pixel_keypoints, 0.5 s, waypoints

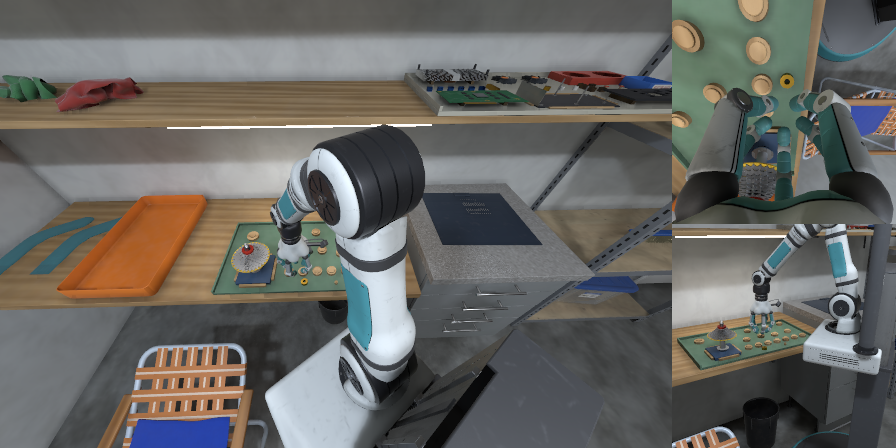R -136 148 789, -1 71 71, -78 44 -44, 32, tips 0 -25 146, 23 -8 146, 14 20 146, -14 19 146, -23 -7 147. Base. Camera 781, 0 -71 -71

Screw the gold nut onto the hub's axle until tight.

R462539525471560532461580512t500500500i500500500m501500500r500500500l500500499 B500500500
